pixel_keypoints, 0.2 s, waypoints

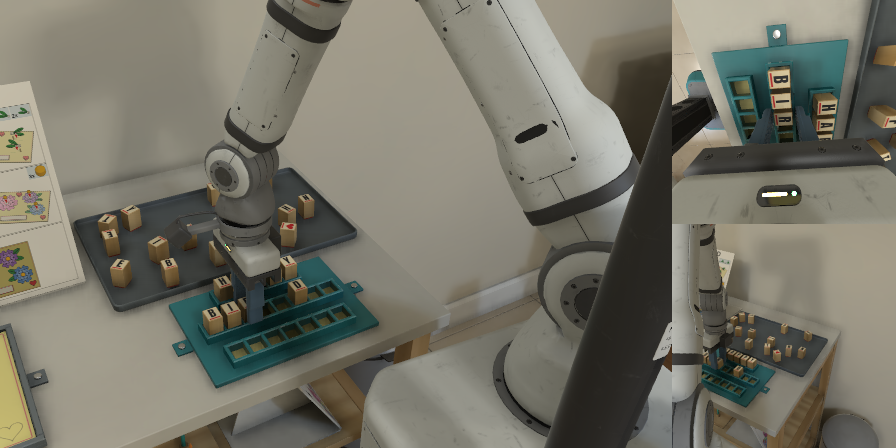R -122 112 945, -4 83 56, -52 -50 70, 34. Base. Camera 670, 5 -82 -57

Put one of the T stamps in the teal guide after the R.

R408499492 B500500500
